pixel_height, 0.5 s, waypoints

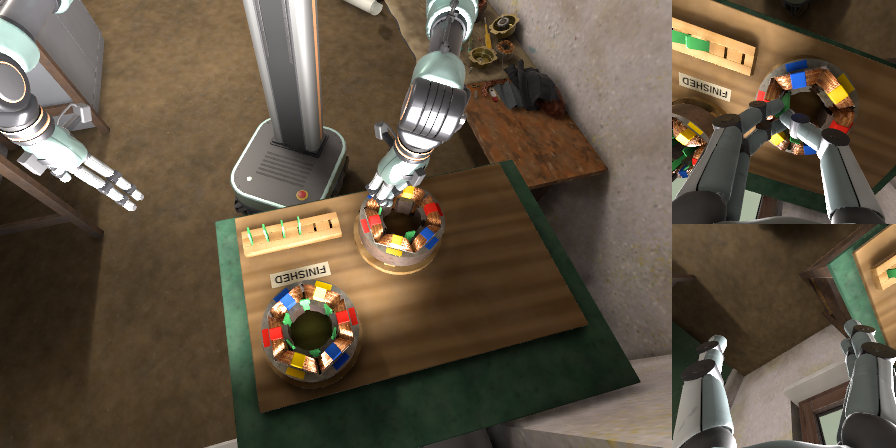R -431 536 347, 0 100 0, 94 0 -34, 126, tips 0 -75 146, 12 74 147, -12 74 147. L 99 586 358, -12 99 3, 87 9 48, 0, tips 0 4 145, 12 -8 146, -12 -3 146. Base. Camera 756, 0 89 45, 100 0 0

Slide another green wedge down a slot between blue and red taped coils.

R096186220i500500500m500500500 L388195170500504499501t500491495i500508497m500506497 B500500500
